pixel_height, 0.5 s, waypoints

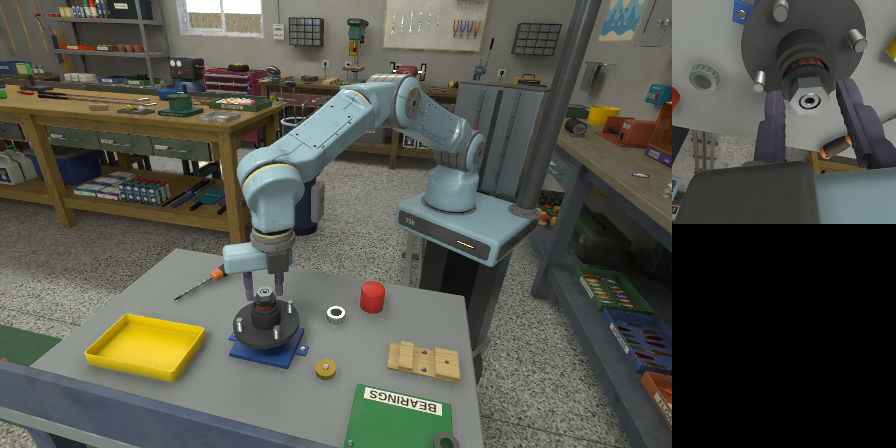R -91 380 487, -1 100 -1, -95 -1 -32, 37. Camera 505, 1 46 89, 100 -3 0

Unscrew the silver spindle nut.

R270294126500627500500
